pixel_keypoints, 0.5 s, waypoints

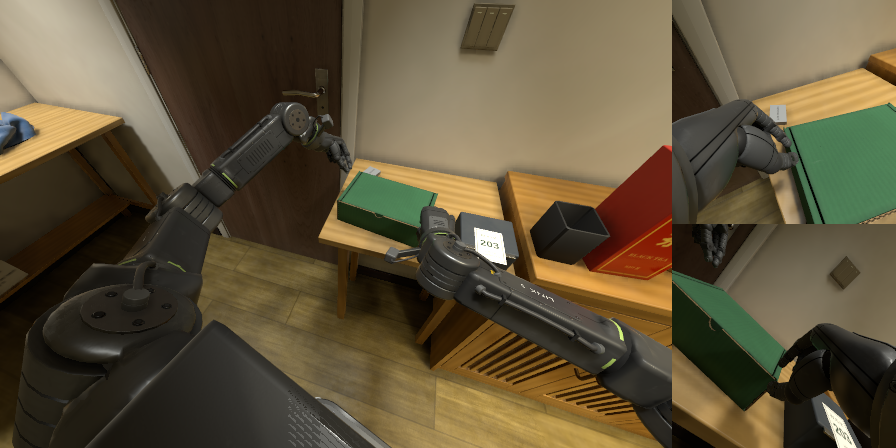R 193 11 551, 13 23 97, 22 -95 20, 11, tips 13 22 104, 13 57 105, 5 36 62, -8 34 55, -18 33 50. L 32 -155 669, 50 78 37, -38 59 -71, 2, tips 12 -29 105, 13 -51 106, 5 -36 63, -8 -34 55, -18 -32 50. Base. Camera 508, 0 -68 -73

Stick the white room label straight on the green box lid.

R684528357649552388651530388t500500500i499499500m500501500r500500501l501500500 L490343491511408497512405489t501496499i501506499m500500496r500500497l501500497 B500500500
